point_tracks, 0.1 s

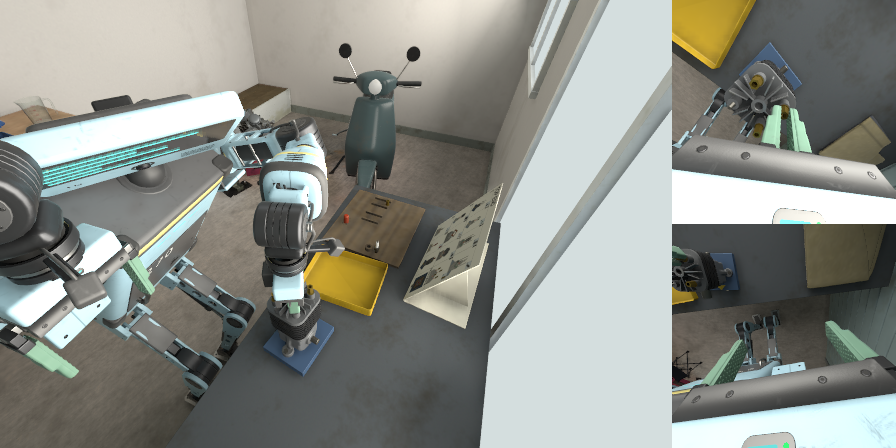R -292 127 391, 0 74 67, -33 64 -70, 110. L -82 155 597, 0 74 67, 9 67 -74, 10. Base. Camera 1484, 0 -74 -67
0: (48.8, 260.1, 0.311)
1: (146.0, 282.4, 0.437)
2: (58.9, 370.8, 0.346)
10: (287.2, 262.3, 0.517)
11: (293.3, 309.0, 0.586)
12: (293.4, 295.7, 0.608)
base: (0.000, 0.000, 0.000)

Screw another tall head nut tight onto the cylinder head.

0: (49.0, 259.9, 0.311)
1: (146.0, 282.3, 0.437)
2: (59.0, 370.6, 0.346)
10: (287.2, 262.3, 0.517)
11: (292.6, 306.8, 0.590)
12: (294.1, 297.8, 0.605)
